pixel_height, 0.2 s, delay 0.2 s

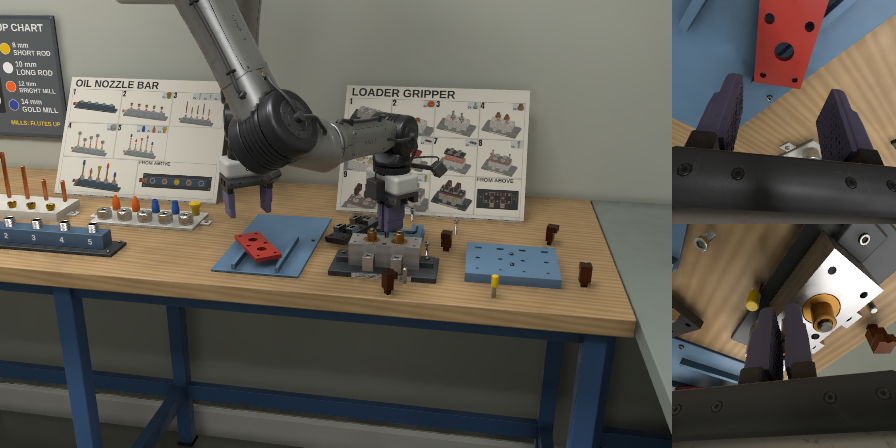R 102 490 1293, 1 100 0, 56 0 -83, 7. L -175 482 1362, 0 100 0, -91 0 -42, 62. Base. Camera 573, 0 36 93, 100 0 0

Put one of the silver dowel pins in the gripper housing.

R390226074500500500493 L247206091 B500500500
